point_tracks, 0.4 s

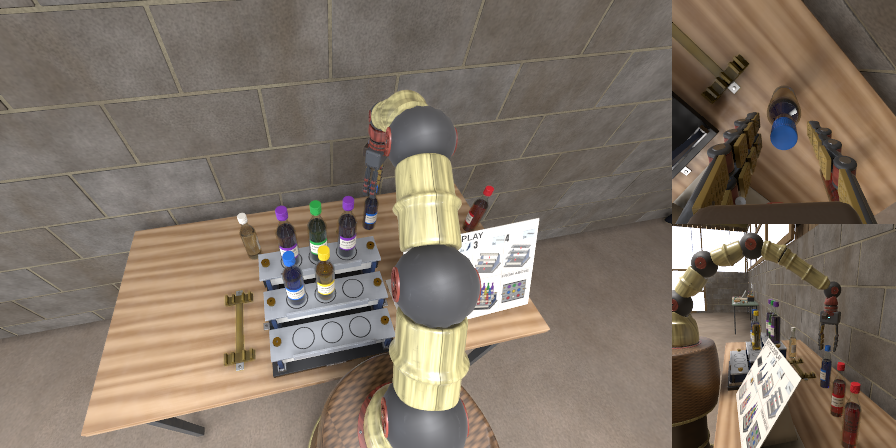R 135 -133 1082, 0 63 77, 50 -67 55, 54. Base. Camera 1716, 0 -63 -77
0: (376.4, 158.9, 0.989)
1: (368.2, 192.1, 1.061)
2: (377.2, 179.6, 1.102)
base: (0.000, 0.000, 0.000)

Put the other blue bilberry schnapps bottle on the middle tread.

0: (376.2, 159.0, 0.988)
1: (370.4, 188.9, 1.072)
2: (374.8, 182.8, 1.091)
